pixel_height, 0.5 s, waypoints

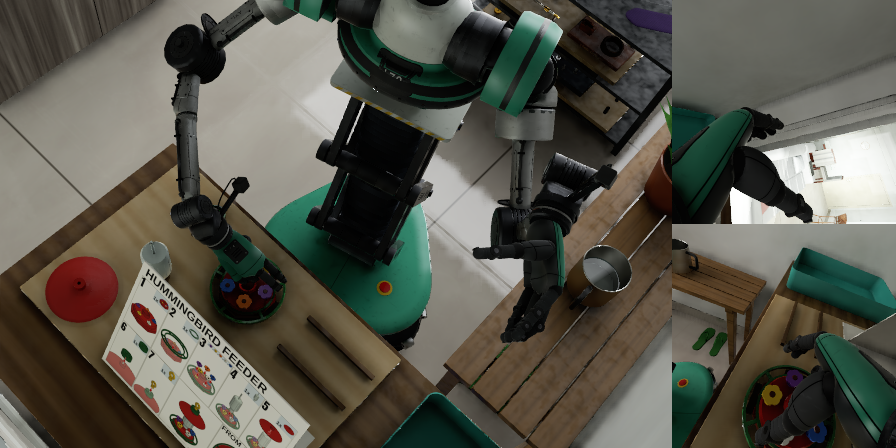R -4 1517 649, 26 94 22, 69 -2 -73, 96, tips 15 -12 123, 23 106 124, 6 106 125, -10 40 66, -21 39 60. L 313 955 378, -87 -10 -48, -43 -31 85, 96, tips 15 12 123, 21 -106 124, 4 -106 125, -13 -107 122, -28 -104 102. Base. Camera 1628, 9 89 44, 100 -10 0

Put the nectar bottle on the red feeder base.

R236238137489505513481t500513501i500488501m500484500r500500499l500500500
